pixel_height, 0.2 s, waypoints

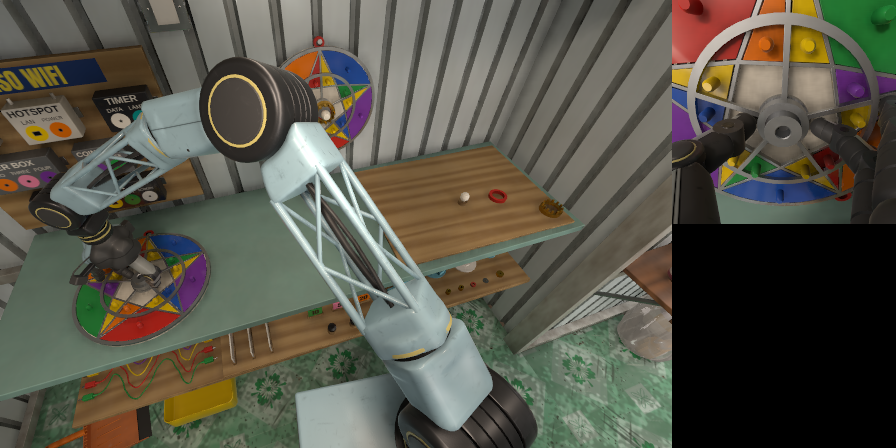R -502 690 431, 1 100 3, -95 0 30, 57, tips 0 -41 176, 30 102 174, 0 39 178, -30 98 175. Base. Camera 723, 0 75 66, 100 0 0

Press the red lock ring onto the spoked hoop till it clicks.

R138275035500500500502t500499500i500501500m500501500r500501499
